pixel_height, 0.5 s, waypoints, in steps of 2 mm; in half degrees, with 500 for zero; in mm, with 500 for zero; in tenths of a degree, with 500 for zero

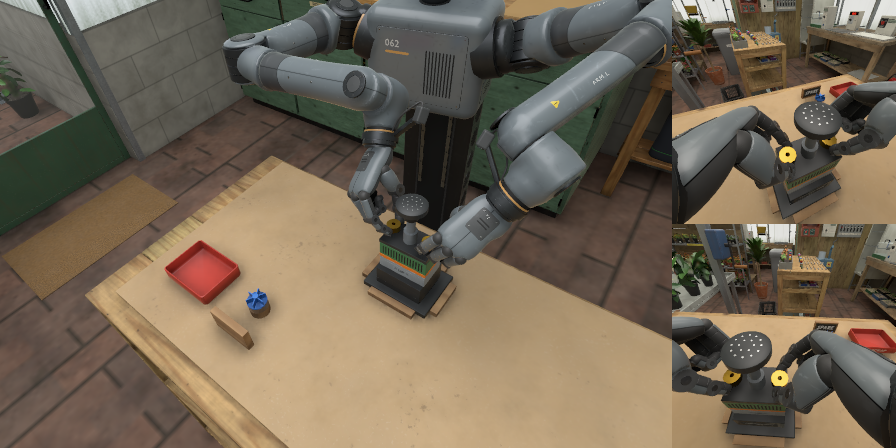R 53 558 532, 39 84 -38, -80 10 -60, 8, tips 16 30 123, 25 65 124, 6 44 71, -13 40 63. L 117 558 477, -34 84 42, 67 -10 73, 7, tips 15 -30 123, 25 -63 125, 6 -44 71, -13 -40 63. Base. Camera 1575, -6 72 69, 100 8 0

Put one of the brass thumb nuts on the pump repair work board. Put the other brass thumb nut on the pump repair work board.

R391220511500499500492t502508499i499491498m500500494r500501495 L432241511500499500493t504484495i498519493m500500495r500499495 B500500500
